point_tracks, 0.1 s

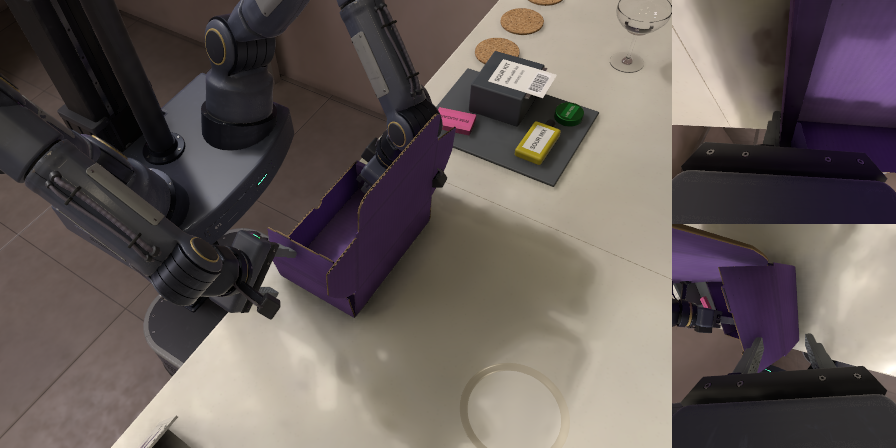R -90 76 987, 44 8 90, -42 90 12, 60. L 66 -74 1203, -27 38 89, -59 67 -46, 9. Base. Camera 940, -10 -60 -79
0: (233.3, 270.4, 0.879)
1: (288.0, 248.7, 0.982)
2: (267.3, 293.9, 0.992)
10: (391.1, 155.1, 1.096)
11: (365.1, 189.5, 1.196)
12: (373.7, 179.7, 1.209)
base: (0.000, 0.000, 0.000)

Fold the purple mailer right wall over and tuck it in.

0: (248.5, 255.1, 0.894)
1: (299.5, 240.7, 1.000)
2: (276.8, 285.0, 1.004)
10: (389.5, 157.5, 1.097)
11: (365.3, 189.4, 1.200)
12: (371.3, 182.6, 1.209)
